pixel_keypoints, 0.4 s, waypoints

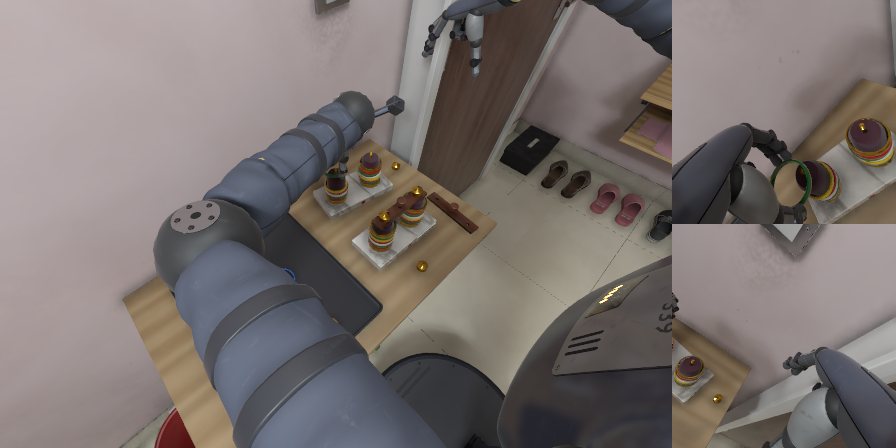R 236 -336 619, 3 57 82, -65 -61 45, 96, tips 15 -12 123, 24 105 124, 6 106 125, -10 40 66, -22 39 60. L -4 -139 696, 3 58 82, 47 71 -52, 52, tips 15 -11 124, 24 -78 125, 7 -79 125, -10 -42 59, -22 -40 53. Base. Camera 645, -3 -57 -82

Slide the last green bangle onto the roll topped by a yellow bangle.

R633151499638270499591240499t500500500i500500500m499500500r500500500l501500500 L497338525504415528493393517t501494499i500503500m500503499r500501501l501500501 B500500500
